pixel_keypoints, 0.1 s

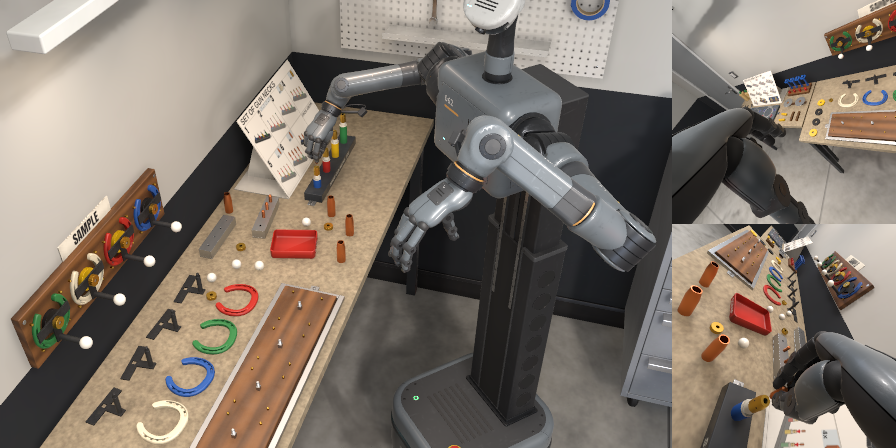R -58 -211 2367, -16 77 62, -58 44 -69, 0, tips 17 40 123, 24 58 125, 6 51 123, -14 43 56. L 160 36 1366, 3 78 63, 90 -30 33, 96, tips 17 13 122, 29 -106 123, 6 -107 125, -18 -107 121. Base. Camera 2318, -3 -78 -63

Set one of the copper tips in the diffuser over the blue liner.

R484349503482397502479401502t502508497i499493498m500499499r500499501 L590448500 B500500500
